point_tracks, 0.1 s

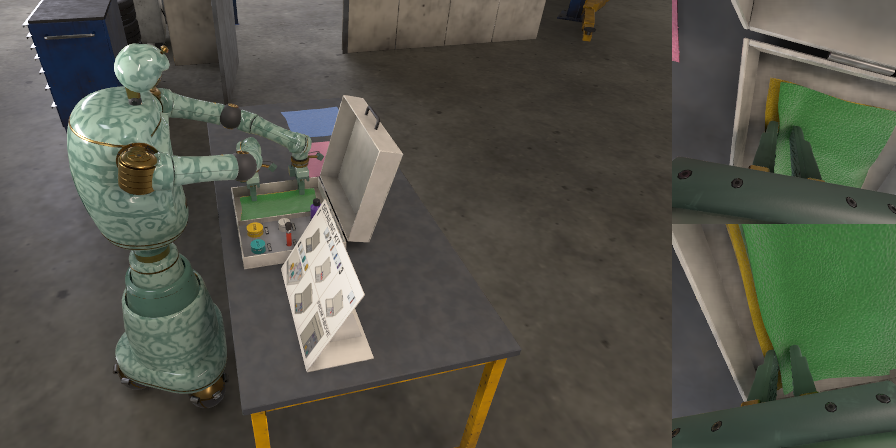R -322 -108 1968, -2 79 61, 25 59 -76, 16. L -139 -136 2008, -1 79 62, 25 60 -76, 16. Base. Camera 1160, 1 -79 -61
0: (250.1, 169.1, 1.895)
1: (252.1, 192.8, 1.982)
2: (253.3, 197.9, 1.954)
10: (299.3, 163.2, 1.934)
11: (301.2, 191.5, 1.994)
12: (299.4, 186.5, 2.022)
base: (0.000, 0.000, 0.000)

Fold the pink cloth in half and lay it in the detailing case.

0: (249.8, 167.6, 1.892)
1: (252.0, 191.9, 1.976)
2: (252.9, 196.0, 1.954)
10: (299.3, 161.8, 1.931)
11: (301.1, 189.7, 1.994)
12: (299.6, 185.8, 2.016)
